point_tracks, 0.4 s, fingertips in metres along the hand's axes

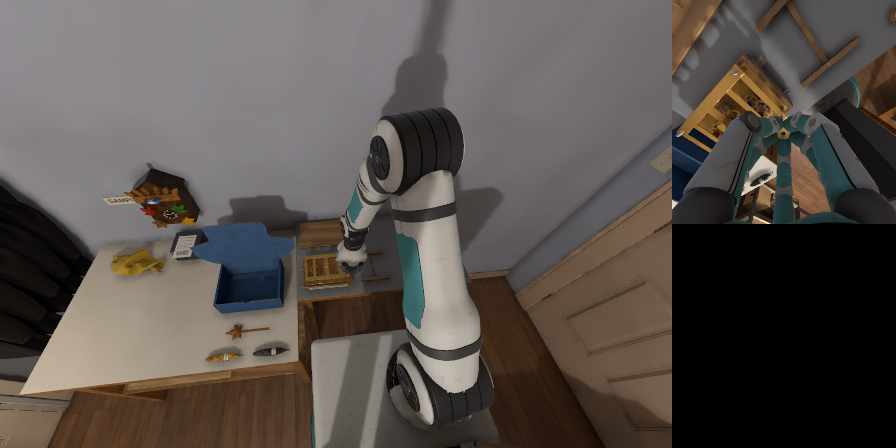R 54 157 927, 0 62 79, 2 79 -62, 12, tips 0 -14 146, 13 -4 146, 8 11 146, -9 12 146, -14 -5 147. Base. Camera 1829, 0 -62 -78
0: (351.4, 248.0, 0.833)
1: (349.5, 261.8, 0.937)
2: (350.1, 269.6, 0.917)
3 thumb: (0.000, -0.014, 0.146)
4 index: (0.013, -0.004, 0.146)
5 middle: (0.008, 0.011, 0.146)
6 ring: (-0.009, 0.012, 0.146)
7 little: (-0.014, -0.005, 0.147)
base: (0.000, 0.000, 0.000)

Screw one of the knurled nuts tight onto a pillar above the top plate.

0: (348.9, 249.5, 0.833)
1: (347.0, 264.6, 0.933)
2: (347.9, 269.5, 0.921)
3 thumb: (0.000, -0.006, 0.142)
4 index: (0.001, 0.000, 0.140)
5 middle: (0.002, 0.001, 0.140)
6 ring: (-0.002, 0.000, 0.139)
7 little: (-0.001, -0.001, 0.140)
